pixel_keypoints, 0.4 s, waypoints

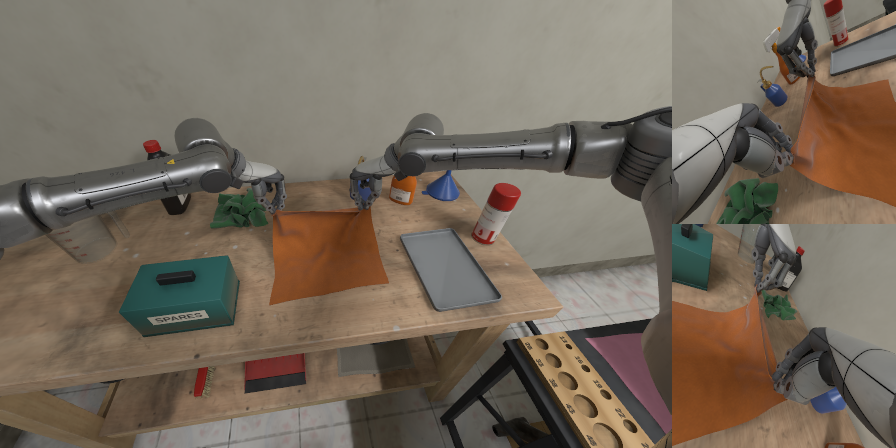R 75 -53 723, 0 74 67, -87 -34 37, 0, tips 18 45 133, 26 56 135, 7 57 135, -11 47 60. L -161 -39 684, 0 74 67, -69 49 -53, 0, tips 19 -50 132, 27 -61 136, 6 -55 132, -11 -47 60. Base. Head -8 42. Camera 734, 0 -74 -67

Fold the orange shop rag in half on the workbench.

R533415487532476488526473488t501515494i498493497m499492496r500500500 L427421482432487481440480488t500490495i497511496m501501500r500500500 B499500500
